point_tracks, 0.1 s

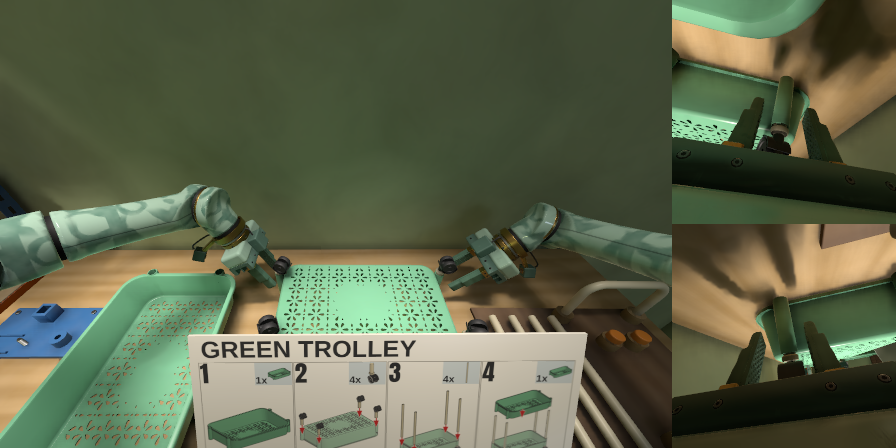R 267 120 590, -71 56 43, 1 61 -79, 45. L -148 114 587, 46 70 54, 0 -61 79, 45. Base. Head 0 38. Camera 1321, 0 -79 -61
0: (500.7, 247.9, 0.538)
1: (444.9, 264.4, 0.616)
2: (455.1, 286.1, 0.564)
10: (236.4, 237.4, 0.522)
11: (273.7, 262.1, 0.613)
12: (268.2, 283.6, 0.561)
base: (0.000, 0.000, 0.000)
head: (0.001, 0.660)

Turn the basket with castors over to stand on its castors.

0: (492.0, 253.5, 0.546)
1: (437.9, 268.6, 0.624)
2: (447.0, 290.5, 0.573)
10: (241.4, 243.3, 0.531)
11: (277.5, 266.6, 0.622)
12: (272.4, 288.3, 0.571)
